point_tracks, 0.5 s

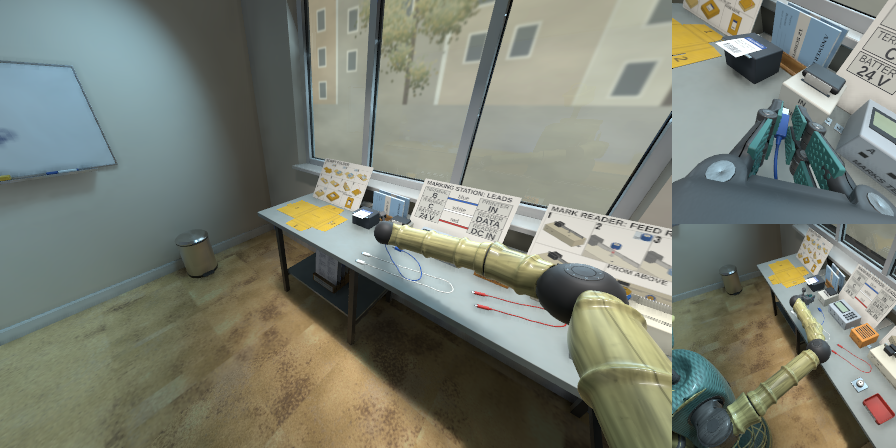R 224 36 1029, 19 2 98, 97 14 -20, 15. Base. Camera 621, 0 -88 -48
0: (384.4, 231.2, 0.911)
1: (380.0, 230.3, 1.032)
2: (387.7, 231.4, 1.025)
base: (0.000, 0.000, 0.000)

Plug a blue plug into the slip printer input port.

0: (373.2, 228.5, 0.942)
1: (379.5, 231.7, 1.051)
2: (383.5, 232.9, 1.041)
